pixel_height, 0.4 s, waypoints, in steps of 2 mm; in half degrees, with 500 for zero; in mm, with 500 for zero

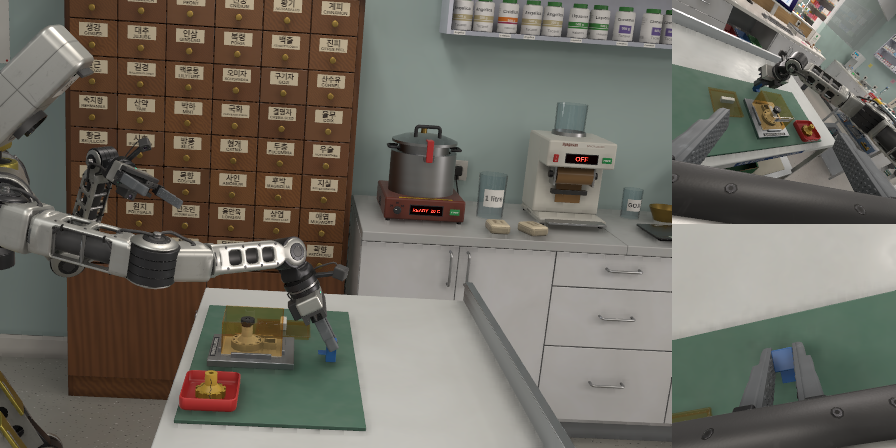R 34 650 1615, 48 88 2, 4 0 -100, 19. L -365 426 1856, 77 24 -59, -49 -38 -79, 110. Camera 1540, 2 24 97, 100 -7 0

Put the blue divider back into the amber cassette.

R331303485500500500495 L159195557
